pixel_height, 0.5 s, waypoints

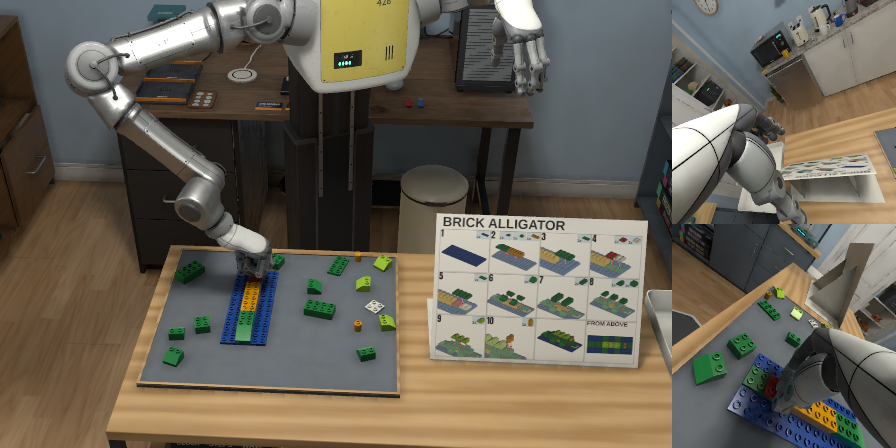R -177 1182 1443, 0 100 0, 100 0 -10, 0, tips 19 46 122, 20 56 122, 7 47 71, -11 45 62. L 324 670 1411, 0 100 0, -36 0 93, 104, tips 9 10 133, 25 -112 135, 6 -113 135, -11 -113 131. Base. Camera 1222, 0 58 81, 100 -1 0

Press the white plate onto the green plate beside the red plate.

R252271059500500500507t498488501i498512501m500499508r500498509 L508073552 B500500500
